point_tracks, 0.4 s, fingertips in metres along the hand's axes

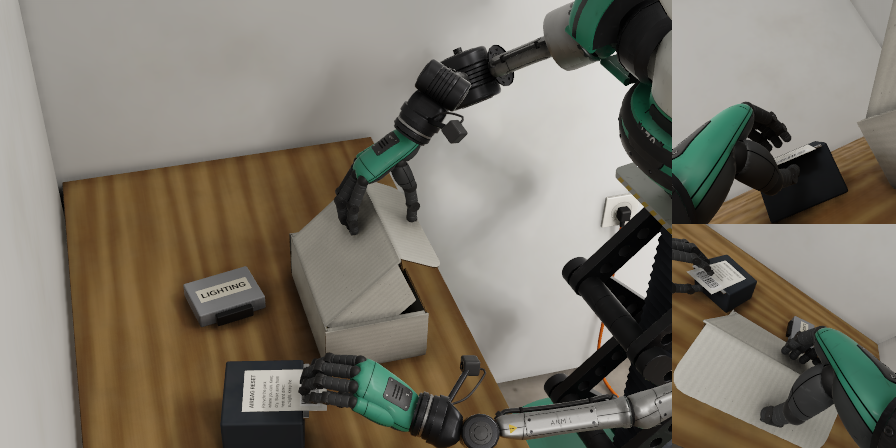R 69 -7 1582, 6 86 50, -97 18 -19, 77, tips 15 1 124, 21 93 126, 4 93 125, -13 94 122, -28 95 107. L -21 220 1431, -83 15 53, 47 69 54, 32, tips 15 -24 124, 21 -70 125, 4 -71 126, -12 -72 122, -28 -73 109. Base. Camera 1133, -1 -79 -61
0: (377.6, 147.0, 1.522)
1: (411.5, 212.7, 1.591)
2: (349.9, 224.2, 1.573)
3 thumb: (0.015, 0.001, 0.124)
4 index: (0.021, 0.093, 0.126)
5 middle: (0.004, 0.093, 0.125)
6 ring: (-0.013, 0.094, 0.122)
7 little: (-0.028, 0.095, 0.107)
10: (395.8, 378.3, 1.367)
11: (329.0, 395.8, 1.445)
12: (310.6, 372.5, 1.417)
13 thumb: (0.015, -0.024, 0.124)
14 index: (0.021, -0.070, 0.125)
15 middle: (0.004, -0.071, 0.126)
16 ring: (-0.012, -0.072, 0.122)
17 little: (-0.028, -0.073, 0.109)
base: (0.000, 0.000, 0.000)

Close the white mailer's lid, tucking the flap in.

0: (381.5, 147.9, 1.524)
1: (409.4, 215.8, 1.593)
2: (352.7, 224.2, 1.574)
3 thumb: (0.015, 0.008, 0.124)
4 index: (0.021, 0.088, 0.126)
5 middle: (0.004, 0.086, 0.125)
6 ring: (-0.013, 0.087, 0.122)
7 little: (-0.028, 0.089, 0.109)
10: (395.7, 378.4, 1.367)
11: (328.2, 395.3, 1.445)
12: (311.1, 373.7, 1.418)
13 thumb: (0.015, -0.027, 0.124)
14 index: (0.021, -0.066, 0.125)
15 middle: (0.004, -0.067, 0.125)
16 ring: (-0.012, -0.067, 0.122)
17 little: (-0.028, -0.068, 0.109)
